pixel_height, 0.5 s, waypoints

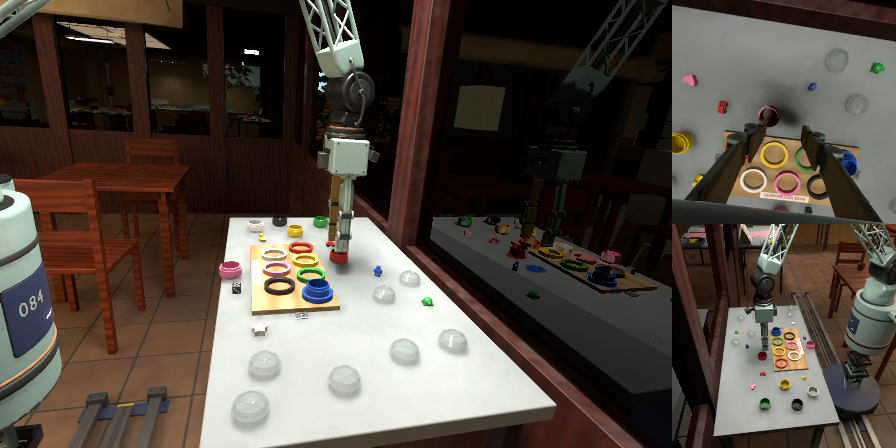R 27 312 860, 0 100 -2, 22 -2 -97, 68. Base. Camera 385, 2 31 95, 100 -7 0

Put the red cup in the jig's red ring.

R340238053502500499500
